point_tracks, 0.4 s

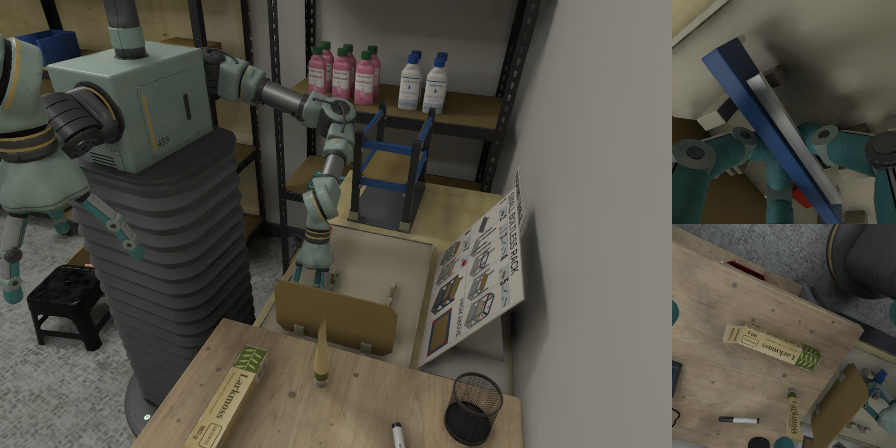R -354 40 567, -3 82 57, 39 -51 77, 142, tips 0 -82 147, 71 41 147, -71 41 147. L -61 179 1045, -11 95 31, 28 -27 92, 9, tips 0 17 144, 6 -8 142, -6 -8 142. Base. Camera 781, 3 -82 -57
0: (38.6, 173.6, 0.498)
1: (13.0, 291.5, 0.505)
2: (118.7, 222.2, 0.629)
3: (0.000, -0.082, 0.147)
4: (0.071, 0.041, 0.147)
5: (-0.071, 0.041, 0.147)
10: (315.1, 250.5, 1.008)
11: (312.5, 292.9, 1.059)
12: (308.6, 297.8, 1.032)
13: (0.000, 0.017, 0.144)
14: (0.006, -0.008, 0.142)
15: (-0.006, -0.008, 0.142)
base: (0.000, 0.000, 0.000)

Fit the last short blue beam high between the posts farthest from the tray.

0: (38.5, 173.6, 0.499)
1: (12.9, 291.5, 0.505)
2: (118.7, 222.2, 0.629)
10: (317.7, 218.5, 0.976)
11: (314.4, 264.5, 1.022)
12: (310.9, 267.3, 1.004)
13: (0.000, 0.004, 0.138)
14: (-0.003, 0.002, 0.135)
15: (0.003, 0.002, 0.135)
